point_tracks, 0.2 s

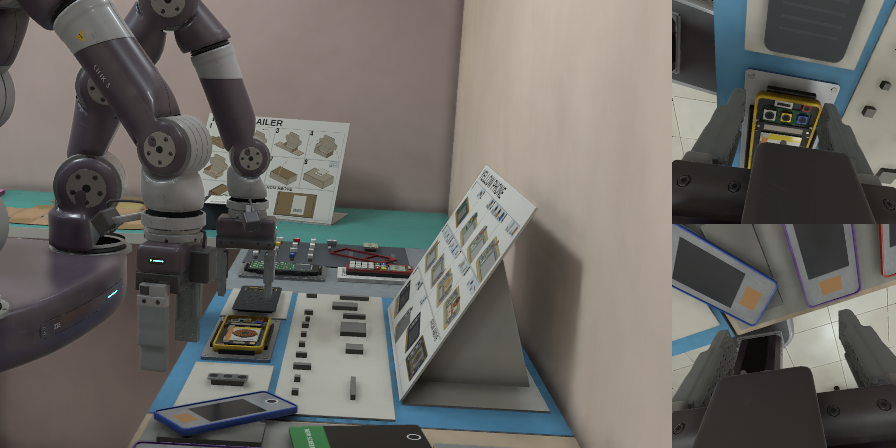R -185 135 1008, -5 98 19, -18 18 -97, 94. L -152 109 1502, -5 98 18, 100 5 -1, 66. Base. Camera 455, 5 -98 -19
0: (172.4, 239.2, 0.985)
1: (187.6, 328.6, 1.063)
2: (151.2, 359.9, 0.953)
10: (246.4, 217.4, 1.480)
11: (269.8, 289.2, 1.501)
12: (218.5, 286.5, 1.502)
base: (0.000, 0.000, 0.000)

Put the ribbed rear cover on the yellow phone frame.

0: (172.3, 239.3, 0.985)
1: (187.6, 328.8, 1.063)
2: (151.2, 360.0, 0.953)
10: (252.9, 213.1, 1.531)
11: (280.1, 282.8, 1.553)
12: (220.7, 279.4, 1.554)
